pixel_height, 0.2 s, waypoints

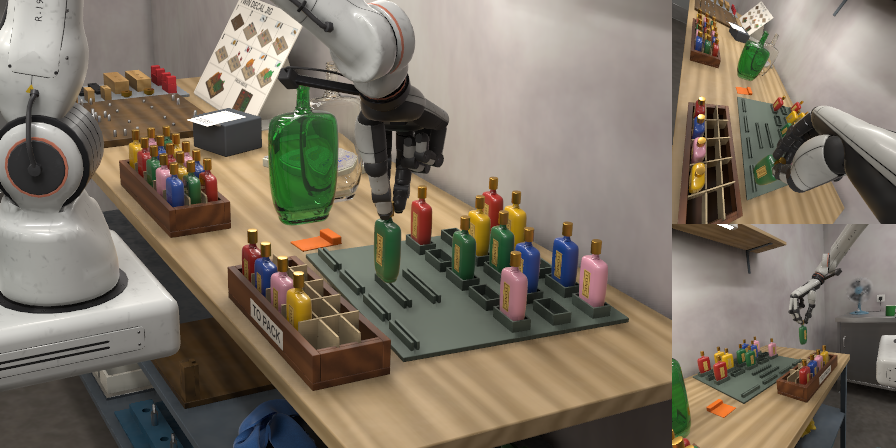R 73 510 1456, 4 100 4, 31 -5 95, 5, tips 22 54 176, 34 80 178, 9 81 178, -14 61 80, -31 59 72. Base. Camera 742, 0 35 94, 100 0 0

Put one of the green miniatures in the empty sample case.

R354217219500499502495t501511497i499494498m500494498r500500500l501500500 B500500500
